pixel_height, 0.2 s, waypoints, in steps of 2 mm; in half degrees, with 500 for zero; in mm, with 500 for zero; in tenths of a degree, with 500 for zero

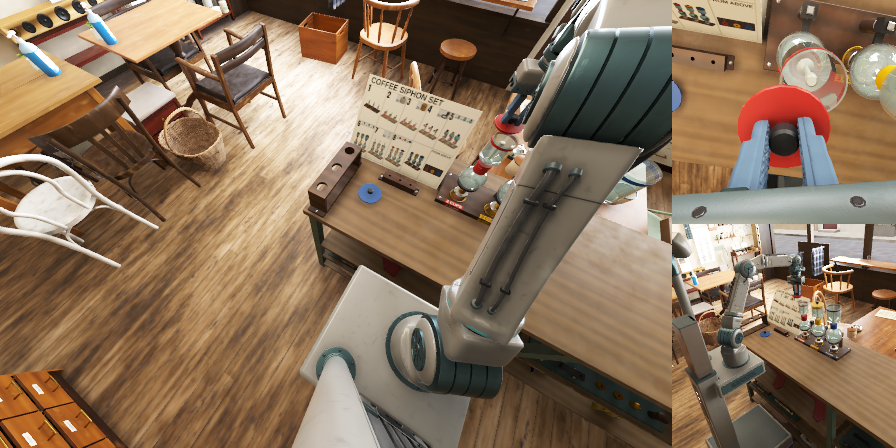R 444 381 489, 1 100 2, 96 -1 -28, 20. Base. Camera 1521, 0 89 45, 100 0 0

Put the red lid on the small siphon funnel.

R521118567500500500480
